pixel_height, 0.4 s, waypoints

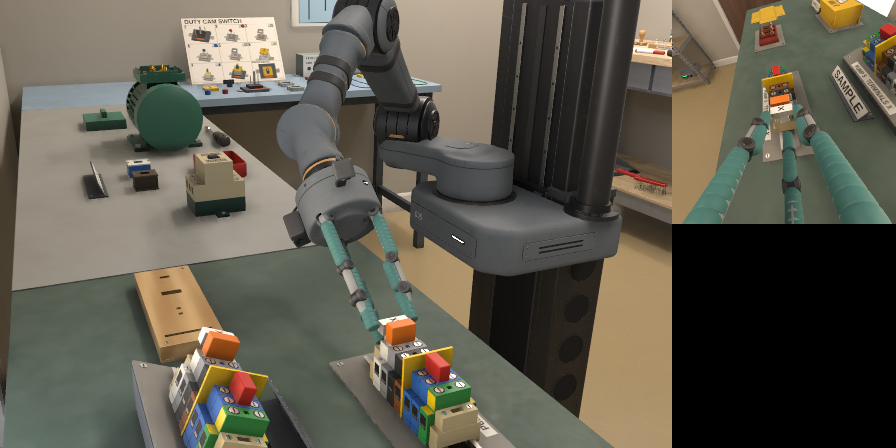R 60 370 686, 32 56 -76, -68 -42 -60, 40. Base. Camera 437, 0 35 94, 100 -1 0

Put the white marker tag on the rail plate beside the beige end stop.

R384327057504500501487 B500500500
